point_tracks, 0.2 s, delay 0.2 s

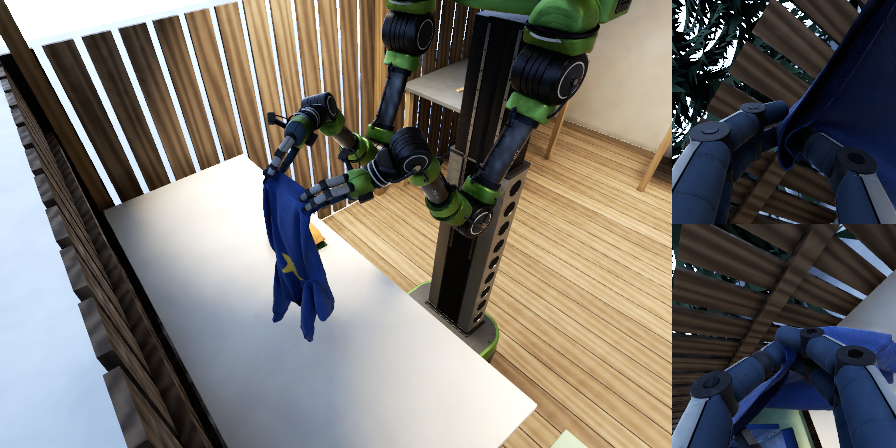R -147 -119 945, -50 84 -19, -11 16 98, 0, tips 0 -3 145, 12 3 146, -12 6 148. L -57 -43 856, -91 37 -19, -7 31 95, 0, tips 0 3 146, 12 -5 147, -12 -6 147. Base. Camera 1134, -5 -75 -66
0: (298.0, 129.7, 0.968)
1: (270.9, 170.2, 0.936)
2: (271.3, 172.6, 0.955)
3: (0.000, -0.003, 0.145)
4: (0.012, 0.003, 0.146)
5: (-0.012, 0.006, 0.148)
10: (359.4, 182.2, 0.878)
11: (307.6, 203.9, 0.865)
12: (307.6, 200.4, 0.846)
13: (0.000, 0.003, 0.146)
14: (0.012, -0.005, 0.147)
15: (-0.012, -0.006, 0.147)
base: (0.000, 0.000, 0.000)

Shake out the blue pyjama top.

0: (308.7, 130.2, 0.991)
1: (282.3, 169.4, 0.957)
2: (282.4, 171.8, 0.976)
3: (0.000, 0.021, 0.130)
4: (0.012, -0.015, 0.137)
5: (-0.012, -0.016, 0.136)
10: (369.9, 181.8, 0.900)
11: (319.5, 202.6, 0.886)
12: (319.8, 199.1, 0.867)
13: (0.000, -0.022, 0.129)
14: (0.012, 0.015, 0.136)
15: (-0.012, 0.015, 0.136)
